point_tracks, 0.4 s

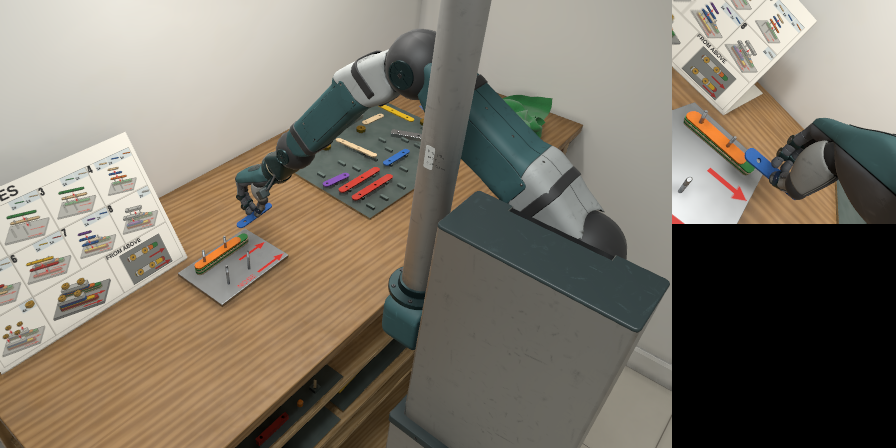R -181 -31 1320, -4 75 67, -77 -45 46, 5, tips 15 37 123, 23 55 125, 6 58 125. Base. Camera 924, 3 -77 -64
0: (249.9, 164.8, 1.240)
1: (256.9, 211.4, 1.314)
2: (248.9, 206.4, 1.326)
3: (0.015, 0.037, 0.123)
4: (0.023, 0.055, 0.125)
5: (0.006, 0.058, 0.125)
base: (0.000, 0.000, 0.000)

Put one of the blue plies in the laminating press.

0: (250.2, 164.7, 1.241)
1: (256.3, 210.8, 1.316)
2: (250.0, 206.8, 1.325)
3: (0.016, 0.043, 0.121)
4: (0.023, 0.053, 0.124)
5: (0.006, 0.055, 0.123)
base: (-0.100, 0.001, -0.014)
